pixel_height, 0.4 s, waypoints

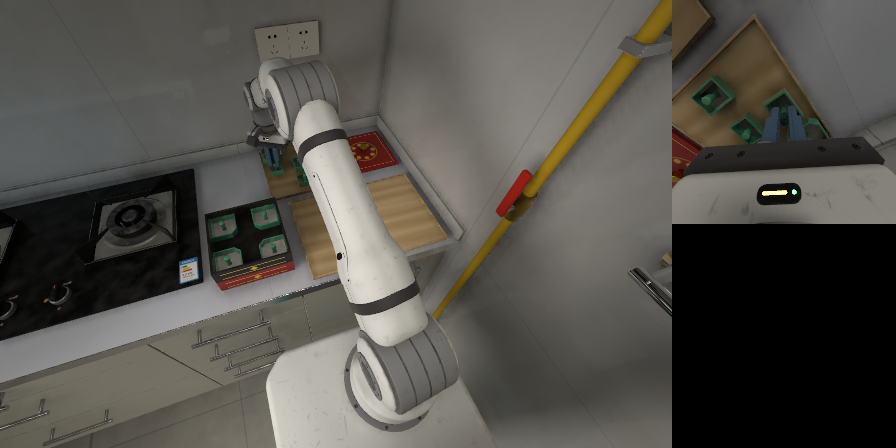R -192 639 720, 0 100 0, -98 0 20, 11. Base. Camera 687, 0 80 60, 100 0 0

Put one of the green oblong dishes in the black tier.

R267149120500500500495 B500500500
